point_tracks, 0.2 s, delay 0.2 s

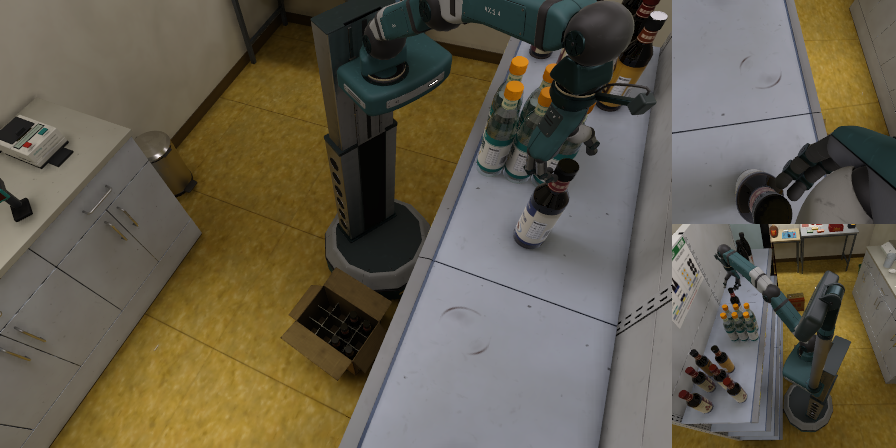R 399 -105 720, 68 31 66, -70 53 47, 55, tips 15 12 124, 21 81 125, 4 81 126. Base. Camera 2104, -10 -52 -85
0: (543.6, 129.1, 0.641)
1: (590.4, 147.9, 0.702)
2: (548.2, 174.3, 0.738)
3: (0.015, 0.012, 0.124)
4: (0.021, 0.081, 0.125)
5: (0.004, 0.081, 0.126)
base: (0.000, 0.000, 0.000)

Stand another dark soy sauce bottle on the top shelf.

0: (503.6, 113.8, 0.627)
1: (546.8, 128.0, 0.701)
2: (512.8, 161.5, 0.725)
3: (0.015, 0.013, 0.124)
